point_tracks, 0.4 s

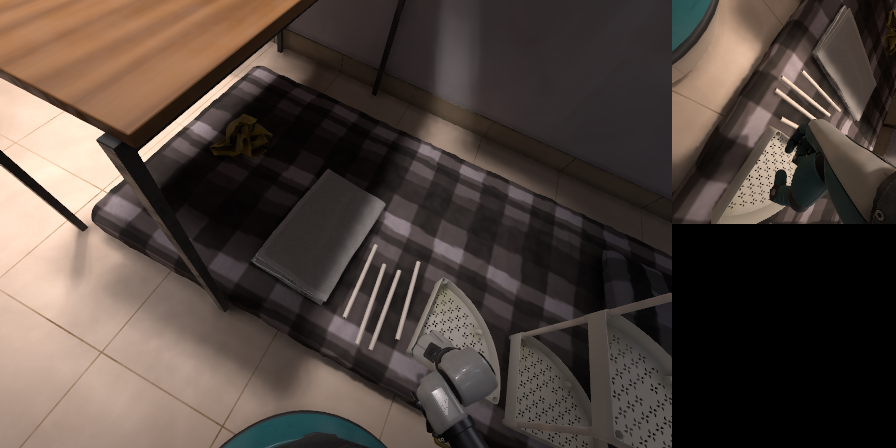R 242 328 725, 51 49 71, -66 -31 68, 15, tips 17 26 106, 17 68 107, 6 43 75, -10 40 66, -21 39 59. Base. Head -17 32. Camera 1018, 15 -48 -86
0: (422.7, 353.2, 0.639)
1: (445.0, 367.7, 0.713)
2: (431.8, 358.5, 0.736)
3: (0.017, 0.026, 0.106)
4: (0.017, 0.068, 0.107)
5: (0.006, 0.043, 0.075)
6: (-0.010, 0.040, 0.066)
7: (-0.021, 0.039, 0.059)
base: (0.000, 0.000, 0.000)
head: (-0.301, 0.555)

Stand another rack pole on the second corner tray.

0: (422.8, 353.3, 0.639)
1: (445.1, 367.8, 0.713)
2: (431.8, 358.5, 0.737)
3: (0.017, 0.026, 0.107)
base: (0.017, 0.002, 0.127)
